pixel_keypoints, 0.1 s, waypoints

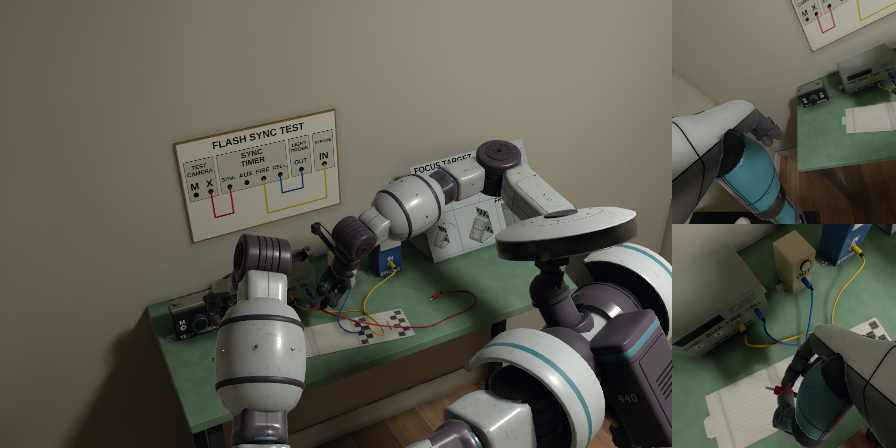R -51 221 1742, -56 82 11, 40 15 91, 0, tips 25 46 133, 27 70 136, 8 56 78. L -181 207 1330, 5 86 50, 72 31 -62, 119, tips 22 14 152, 30 -130 154, 6 -130 154. Base. Camera 1162, -6 -86 -50

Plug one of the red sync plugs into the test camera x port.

R453594488419637496423640493t505518490i504481488m500500500 L400580500431677500386634500 B499500500
